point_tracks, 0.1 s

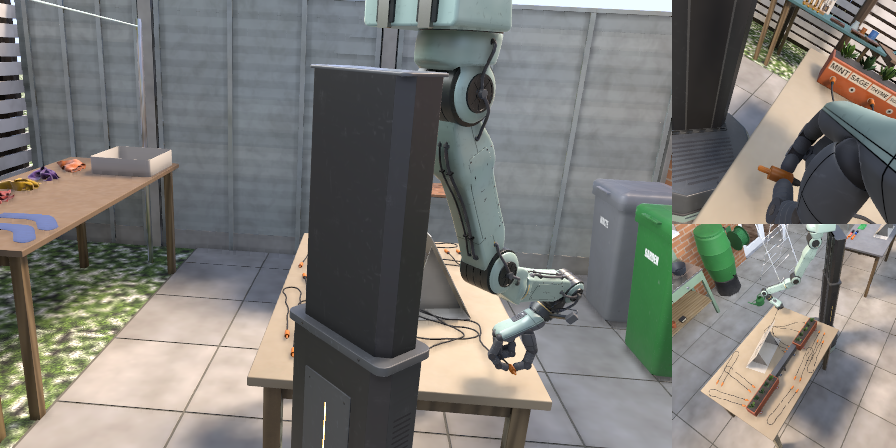R 448 379 1437, -6 99 13, -100 -7 5, 1, tips 23 41 128, 24 69 130, 8 53 76, -13 51 68. Base. Camera 803, 5 -95 -30
0: (513.1, 324.9, 1.422)
1: (512.5, 370.2, 1.436)
2: (504.3, 369.5, 1.437)
3: (0.023, 0.041, 0.128)
4: (0.024, 0.069, 0.130)
5: (0.008, 0.053, 0.076)
6: (-0.013, 0.051, 0.068)
base: (0.000, 0.000, 0.000)

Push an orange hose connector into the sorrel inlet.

0: (504.4, 320.1, 1.440)
1: (502.5, 364.9, 1.454)
2: (494.6, 363.7, 1.458)
3: (0.024, 0.049, 0.125)
4: (0.026, 0.061, 0.127)
6: (-0.013, 0.050, 0.068)
